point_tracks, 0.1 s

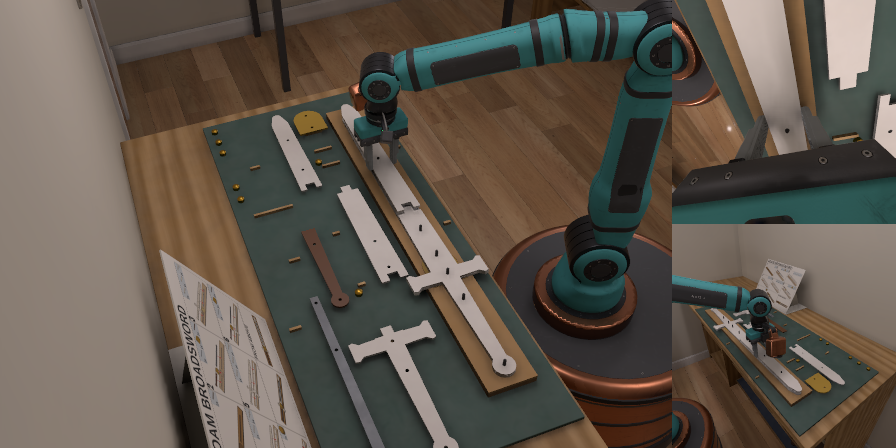R 103 -144 1720, 5 71 70, -94 27 -20, 47. Base. Camera 1167, -5 -71 -70
0: (379.7, 117.2, 1.636)
1: (394.0, 156.0, 1.727)
2: (366.7, 163.4, 1.713)
base: (0.000, 0.000, 0.000)

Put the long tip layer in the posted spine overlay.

0: (379.8, 119.6, 1.641)
1: (392.2, 158.5, 1.731)
2: (368.4, 165.0, 1.719)
